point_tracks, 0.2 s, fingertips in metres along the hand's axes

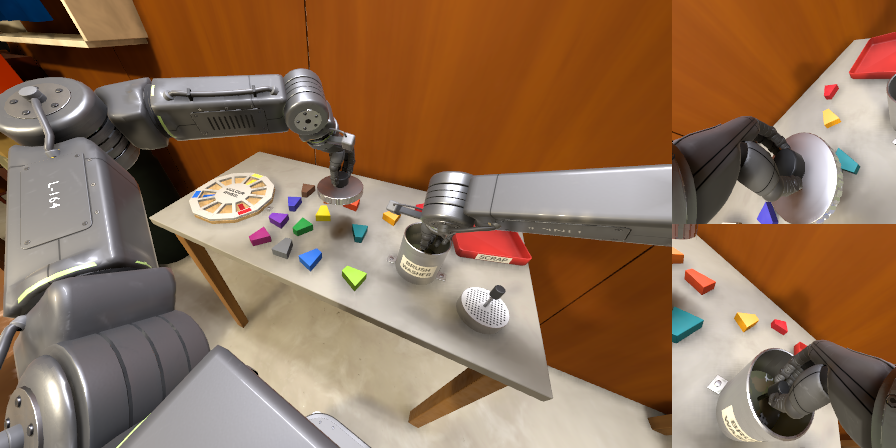R 200 38 498, 0 73 68, 52 -58 62, 11, tips 13 26 104, 17 50 106, 3 49 105, -10 43 102, -23 46 92. L 12 -108 521, 0 73 68, -52 58 -63, 33, tips 12 -17 104, 18 -62 105, 3 -63 106, -10 -55 102, -23 -57 92. Base. Camera 465, 0 -74 -68
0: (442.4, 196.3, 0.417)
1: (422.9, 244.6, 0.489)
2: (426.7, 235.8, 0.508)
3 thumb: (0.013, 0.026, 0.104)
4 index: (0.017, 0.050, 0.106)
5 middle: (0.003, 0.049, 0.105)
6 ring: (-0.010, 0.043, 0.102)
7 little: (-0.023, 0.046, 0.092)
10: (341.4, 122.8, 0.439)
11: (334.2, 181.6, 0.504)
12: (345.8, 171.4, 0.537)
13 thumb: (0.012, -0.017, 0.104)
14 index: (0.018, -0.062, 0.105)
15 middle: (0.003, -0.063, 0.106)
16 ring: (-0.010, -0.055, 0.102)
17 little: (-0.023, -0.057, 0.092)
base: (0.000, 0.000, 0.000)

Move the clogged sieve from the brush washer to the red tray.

0: (449.3, 179.7, 0.393)
1: (428.4, 231.4, 0.469)
2: (430.9, 225.8, 0.481)
3 thumb: (0.014, 0.036, 0.101)
4 index: (0.017, 0.042, 0.103)
5 middle: (0.003, 0.046, 0.104)
10: (341.4, 122.6, 0.438)
11: (335.9, 180.0, 0.508)
12: (344.3, 172.6, 0.532)
13 thumb: (0.015, -0.050, 0.091)
14 index: (0.017, -0.042, 0.099)
15 middle: (0.004, -0.050, 0.102)
16 ring: (-0.010, -0.054, 0.102)
